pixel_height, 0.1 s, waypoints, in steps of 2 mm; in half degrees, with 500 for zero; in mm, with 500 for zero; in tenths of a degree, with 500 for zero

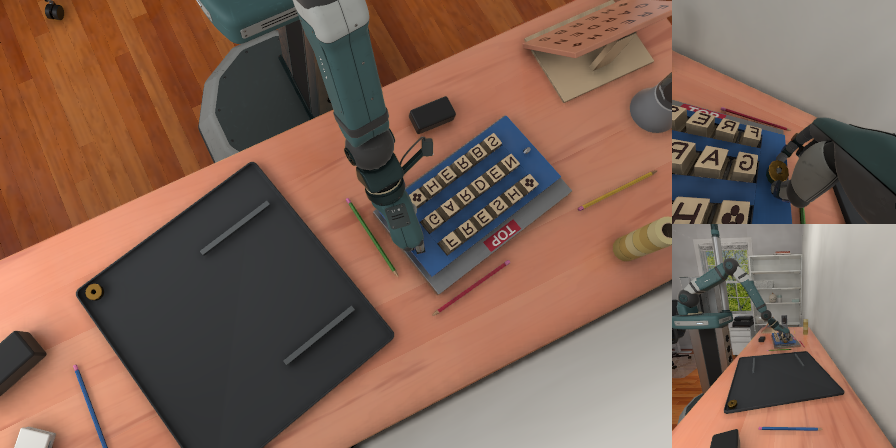R 139 1046 244, 25 97 5, 22 0 -98, 12, tips 7 28 123, 19 66 125, 7 44 64. Base. Camera 1849, 0 97 24, 100 0 0

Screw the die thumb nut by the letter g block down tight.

R413234400499496503504t499496500i500504500m500499501 B501500500
